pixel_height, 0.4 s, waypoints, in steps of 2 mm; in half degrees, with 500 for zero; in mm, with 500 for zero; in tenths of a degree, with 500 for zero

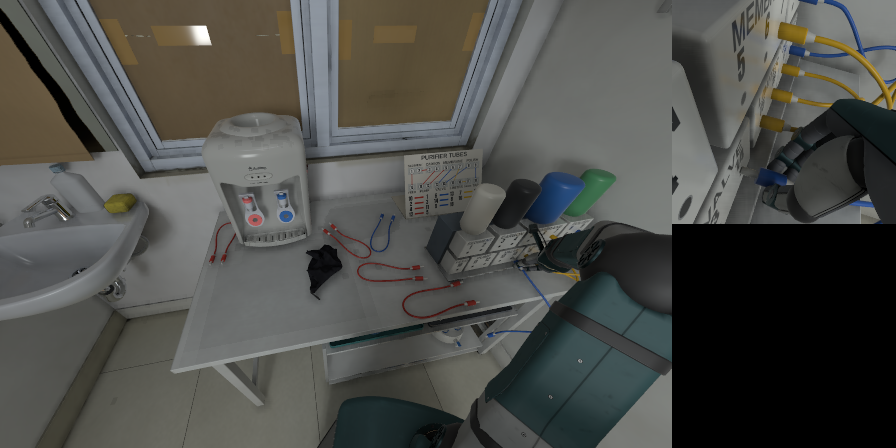R 619 604 471, -22 87 45, 97 21 8, 7, tips 13 35 124, 21 58 125, 4 57 126. Base. Camera 1397, 0 66 75, 100 0 0

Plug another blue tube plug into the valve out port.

R518263396500499499493t503515495i499489496m500494498 B500500500
